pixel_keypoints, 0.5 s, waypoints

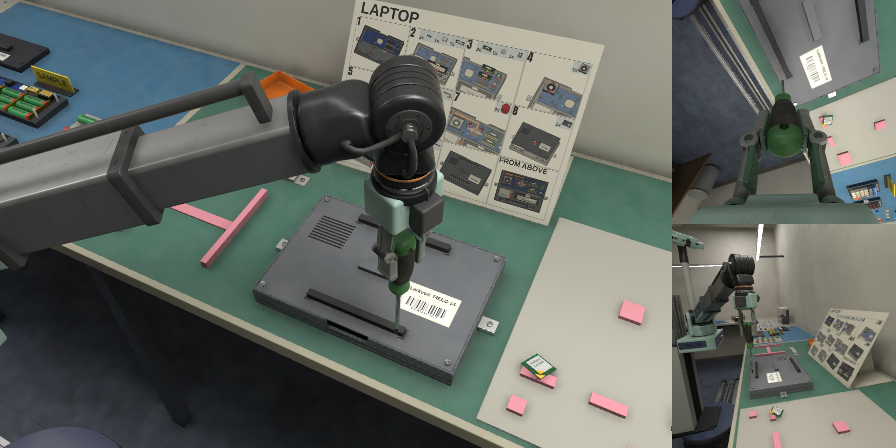R 79 40 769, 6 67 74, 79 -49 38, 31. Base. Camera 820, -6 -67 -74

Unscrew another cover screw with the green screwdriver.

R625483466601574495630601444 B500500500
